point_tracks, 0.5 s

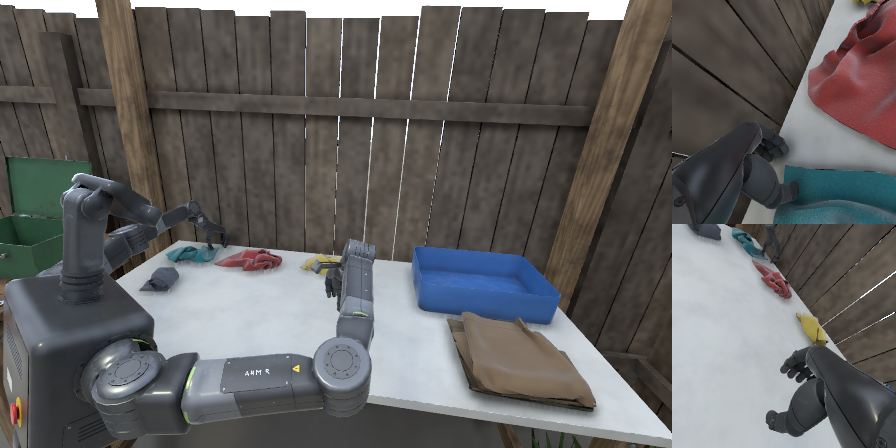R -3 225 909, -4 94 35, -35 -34 87, 58, tips 15 10 124, 21 83 125, 4 83 125, -13 83 122, -28 86 109. L -553 105 1449, -5 94 35, -77 19 -62, 43, tips 14 -18 124, 21 -76 125, 4 -76 125, -12 -77 121, -27 -78 109. Base. Camera 641, 4 -94 -35
0: (335.6, 263.0, 0.867)
1: (338.9, 306.8, 0.875)
2: (329.8, 292.1, 0.943)
3: (0.015, 0.010, 0.124)
4: (0.021, 0.083, 0.125)
5: (0.004, 0.083, 0.125)
6: (-0.013, 0.083, 0.122)
7: (-0.028, 0.086, 0.109)
10: (215.1, 221.5, 1.407)
11: (210.5, 247.0, 1.429)
12: (224.0, 243.9, 1.468)
13: (0.014, -0.018, 0.124)
14: (0.021, -0.076, 0.125)
15: (0.004, -0.076, 0.125)
16: (-0.012, -0.077, 0.121)
17: (-0.027, -0.078, 0.109)
base: (0.000, 0.000, 0.000)

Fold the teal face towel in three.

0: (335.6, 262.8, 0.867)
1: (338.8, 306.7, 0.875)
2: (329.7, 292.0, 0.943)
6: (-0.012, 0.082, 0.122)
7: (-0.027, 0.086, 0.109)
10: (213.6, 222.4, 1.405)
11: (210.9, 247.5, 1.432)
12: (220.8, 245.2, 1.460)
13: (0.015, -0.024, 0.124)
14: (0.021, -0.065, 0.125)
15: (0.004, -0.066, 0.125)
16: (-0.012, -0.069, 0.121)
17: (-0.027, -0.070, 0.109)
